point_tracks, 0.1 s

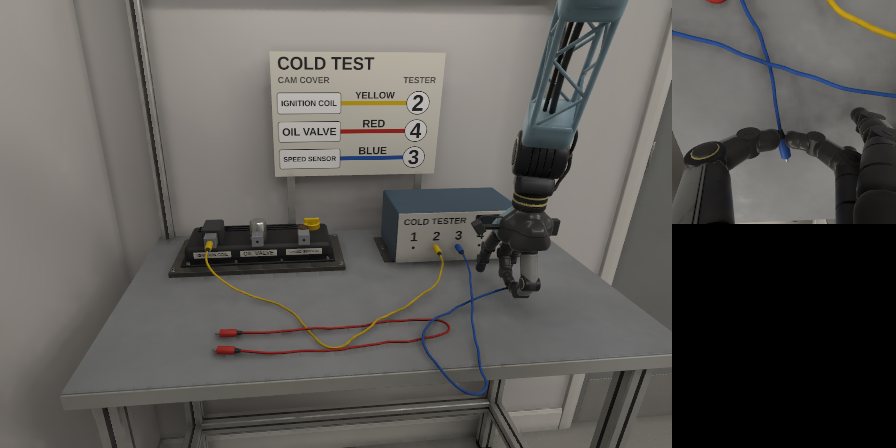R 356 129 892, -2 91 41, -3 -41 91, 5, tips 0 -17 157, 30 95 176, 0 11 159, -30 97 176. Camera 498, 1 -92 -39
0: (521.5, 233.2, 0.843)
1: (512.5, 289.8, 0.881)
2: (507.7, 283.3, 0.904)
3: (0.000, -0.017, 0.157)
4: (0.030, 0.095, 0.176)
5: (0.000, 0.011, 0.159)
6: (-0.030, 0.097, 0.176)

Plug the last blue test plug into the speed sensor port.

0: (522.0, 232.5, 0.842)
1: (512.5, 288.7, 0.882)
2: (508.6, 283.4, 0.900)
3: (0.000, -0.010, 0.153)
4: (0.030, 0.094, 0.176)
5: (0.000, -0.001, 0.152)
6: (-0.030, 0.095, 0.176)
